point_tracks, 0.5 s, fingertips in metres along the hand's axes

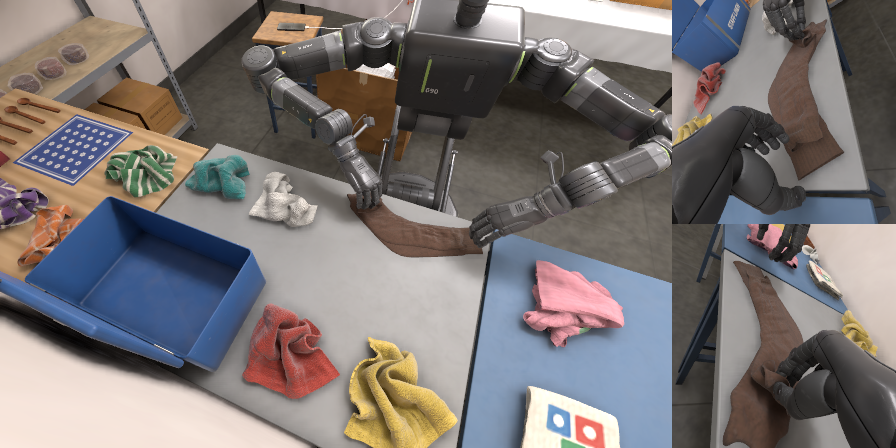R 92 -68 877, 11 65 75, 62 55 -56, 0, tips 16 45 121, 21 58 126, 4 56 125, -13 52 122, -27 54 109. L 380 20 775, 0 55 84, 100 -1 0, 55, tips 14 -12 125, 21 -82 125, 4 -82 126, -13 -82 122, -28 -85 109. Base. Camera 1514, 0 -54 -84
0: (366.6, 165.0, 0.786)
1: (365.6, 197.0, 0.882)
2: (370.5, 200.6, 0.871)
3 thumb: (0.016, 0.045, 0.121)
4 index: (0.021, 0.058, 0.126)
5 middle: (0.004, 0.056, 0.125)
6 ring: (-0.013, 0.052, 0.122)
7 little: (-0.027, 0.054, 0.109)
10: (511.4, 202.1, 0.674)
11: (503.9, 231.0, 0.775)
12: (473.6, 231.5, 0.775)
13 thumb: (0.014, -0.012, 0.125)
14 index: (0.021, -0.082, 0.125)
15 middle: (0.004, -0.082, 0.126)
16 ring: (-0.013, -0.082, 0.122)
17 little: (-0.028, -0.085, 0.109)
base: (0.000, 0.000, 0.000)

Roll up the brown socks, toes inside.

0: (366.7, 164.9, 0.786)
1: (362.7, 194.7, 0.889)
2: (373.6, 202.9, 0.864)
3 thumb: (0.015, 0.027, 0.124)
4 index: (0.021, 0.067, 0.125)
5 middle: (0.004, 0.067, 0.125)
6 ring: (-0.013, 0.067, 0.122)
7 little: (-0.027, 0.068, 0.109)
10: (511.4, 202.0, 0.674)
11: (503.9, 231.0, 0.775)
12: (473.6, 231.4, 0.775)
13 thumb: (0.015, -0.011, 0.125)
16 ring: (-0.012, -0.083, 0.122)
